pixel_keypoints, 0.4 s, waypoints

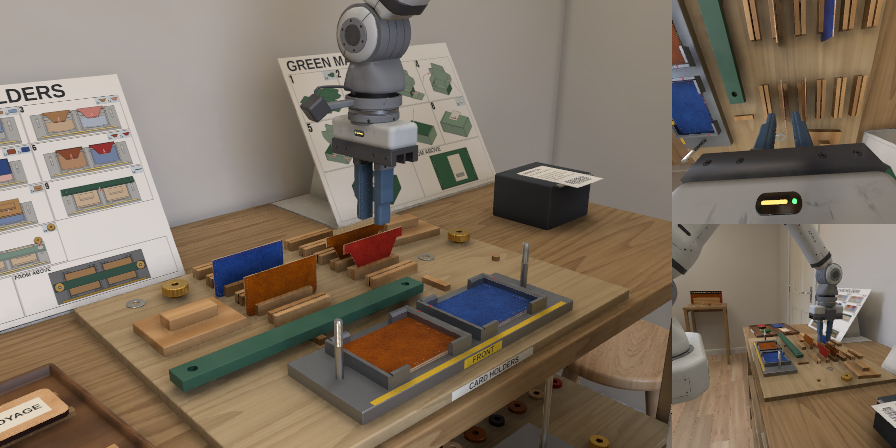R 49 -16 874, 2 95 32, -64 -24 73, 22. Base. Camera 1191, -2 -94 -33

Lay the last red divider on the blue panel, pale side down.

R536378511547517511525505511
